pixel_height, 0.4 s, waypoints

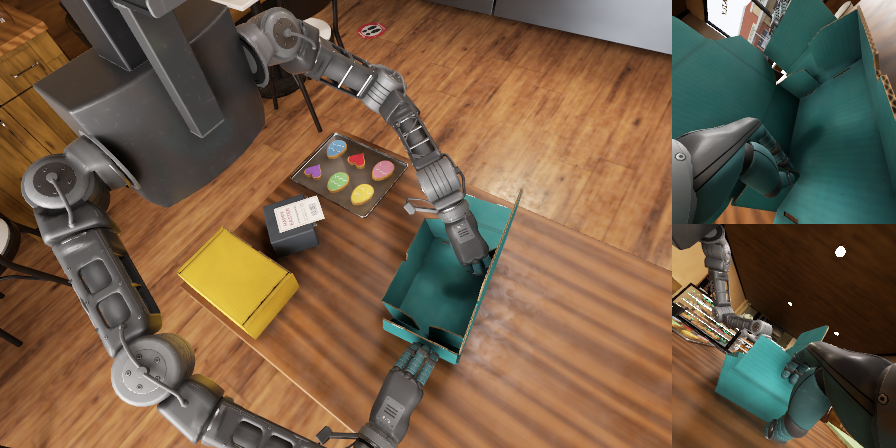R 37 762 188, 43 66 61, 38 -75 55, 64, tips 15 7 125, 21 86 125, 4 86 125, -13 87 122. L 199 810 409, 37 93 -7, -16 14 98, 0, tips 16 -38 123, 21 -50 125, 8 -49 125, -11 -47 120. Base. Camera 839, -12 82 56, 99 14 0

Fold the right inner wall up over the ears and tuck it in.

R427340070498499492499t500500500i500500500m500500500r500500500 L472267023500500501500t504467484i497526485m497510494r500504497 B500500500
